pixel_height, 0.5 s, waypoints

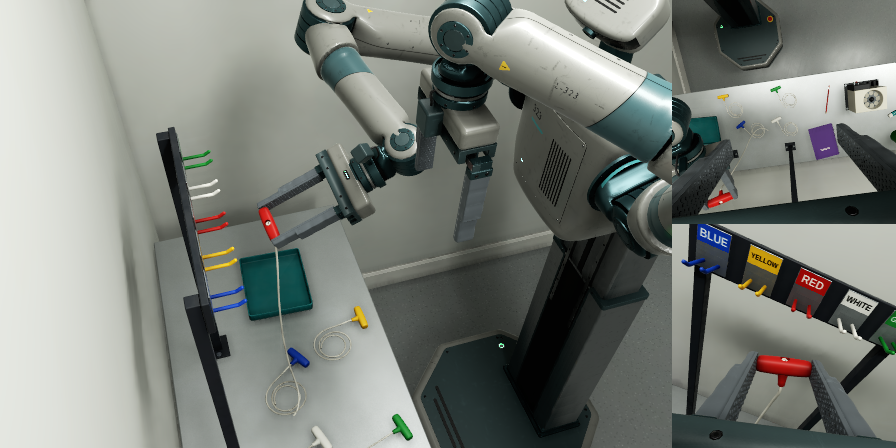R -114 836 763, -88 40 -26, -37 -23 90, 64. L 139 635 629, 0 100 0, 28 0 -96, 128. Camera 1453, -1 74 67, 100 1 0

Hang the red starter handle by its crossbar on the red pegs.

R252203673470509506490 L442194817
